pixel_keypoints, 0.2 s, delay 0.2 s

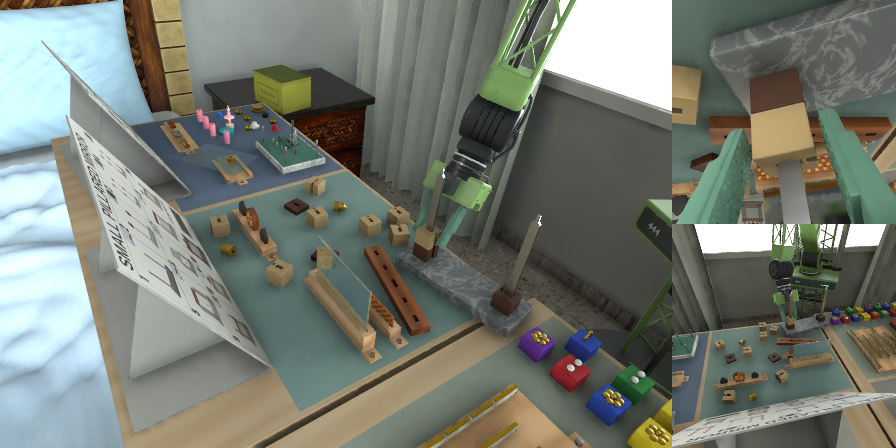R 181 26 857, -42 88 22, 66 47 -58, 49. Base. Camera 585, 4 -81 -59

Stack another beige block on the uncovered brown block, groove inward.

R629409491585481491614505491 B500500500
